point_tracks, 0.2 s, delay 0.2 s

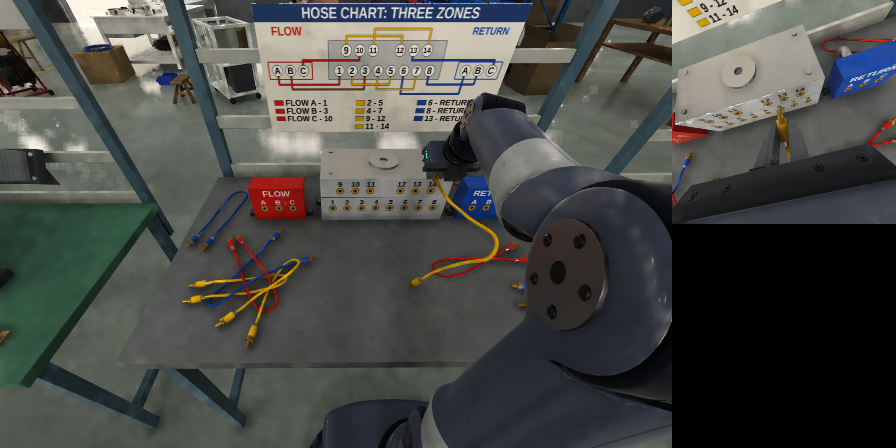R 231 -117 622, 0 16 99, 100 0 0, 15. Base. Head 0 44. Camera 585, 0 -72 -69
0: (458.4, 150.6, 0.503)
1: (427.2, 172.6, 0.622)
2: (442.1, 172.7, 0.622)
base: (0.000, 0.000, 0.000)
head: (-0.002, 0.762)

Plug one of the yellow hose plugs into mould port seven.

0: (446.1, 187.5, 0.603)
1: (424.1, 204.2, 0.720)
2: (431.7, 204.2, 0.720)
head: (-0.004, 0.763)
